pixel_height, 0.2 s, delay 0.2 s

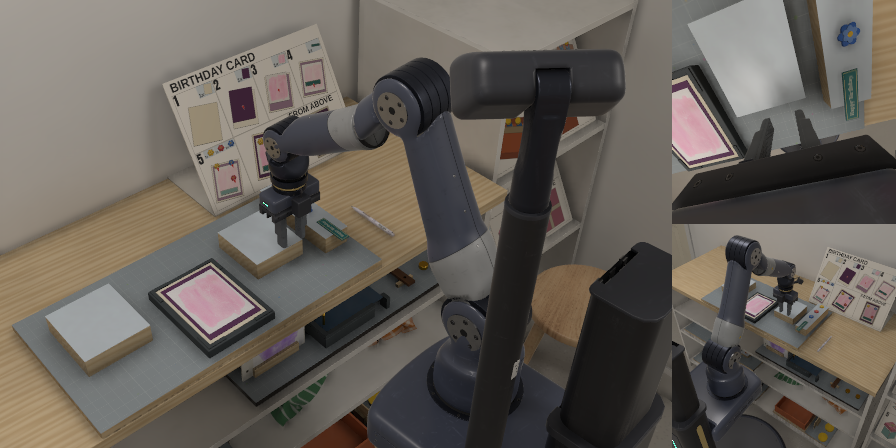R -84 1057 1247, 0 100 0, 75 0 67, 34. Base. Camera 1152, 0 64 77, 100 0 0

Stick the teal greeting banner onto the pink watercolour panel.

R327216095501500500500 B500500500
